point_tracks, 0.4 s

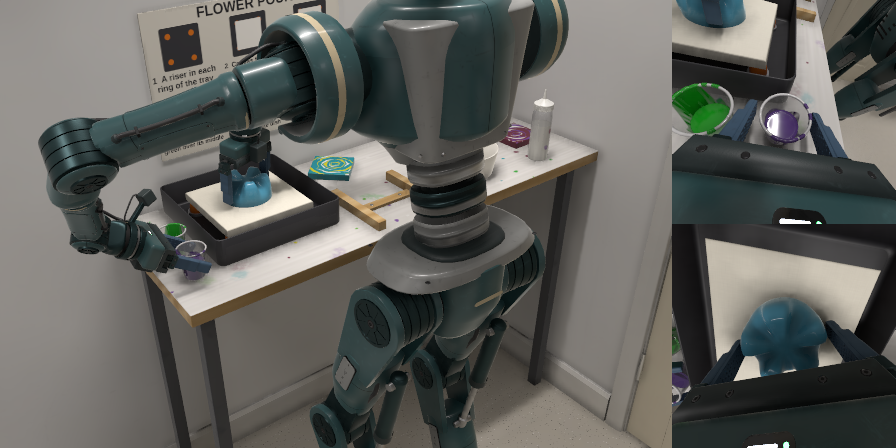R -192 -81 1499, -5 83 56, 55 -45 70, 110. L -266 62 1326, 74 23 64, 51 43 -75, 72. Base. Camera 758, -3 -86 -51
0: (244.1, 135.0, 1.432)
1: (225.4, 198.0, 1.453)
2: (264.5, 173.2, 1.545)
10: (136.8, 242.1, 1.250)
11: (203.8, 267.1, 1.292)
12: (186.2, 244.6, 1.361)
base: (0.000, 0.000, 0.000)

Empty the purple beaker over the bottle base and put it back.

0: (244.1, 134.9, 1.432)
1: (225.5, 197.9, 1.454)
2: (264.6, 173.2, 1.545)
10: (143.6, 247.8, 1.262)
11: (209.7, 272.5, 1.304)
12: (191.9, 250.0, 1.373)
